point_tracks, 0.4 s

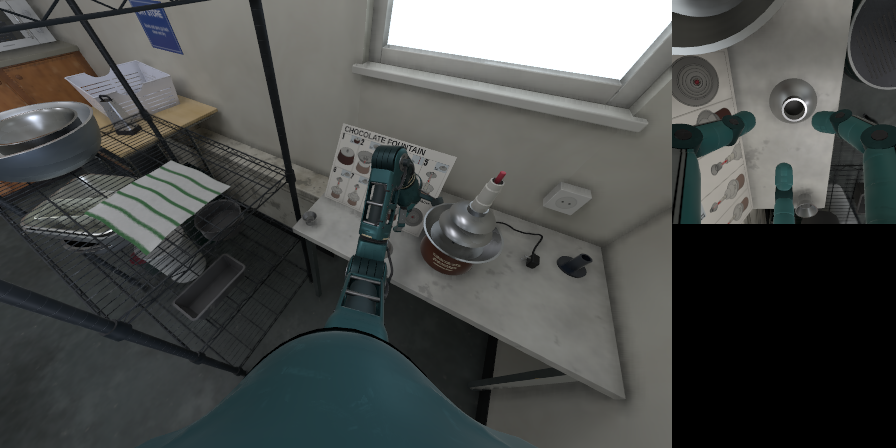R 183 -19 695, 1 63 78, -89 36 -29, 61, tips 0 -39 152, 33 19 152, -34 20 152. Base. Head 0 51. Camera 688, 0 -63 -78
0: (402.8, 187.8, 0.602)
1: (404.4, 212.3, 0.706)
2: (383.2, 221.5, 0.683)
3: (0.000, -0.039, 0.152)
4: (0.033, 0.019, 0.152)
5: (-0.034, 0.020, 0.152)
base: (0.000, 0.000, 0.000)
head: (-0.001, 0.892)

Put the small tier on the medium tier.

0: (391.7, 198.1, 0.624)
1: (394.4, 220.3, 0.729)
2: (373.8, 229.6, 0.705)
5: (-0.034, 0.019, 0.152)
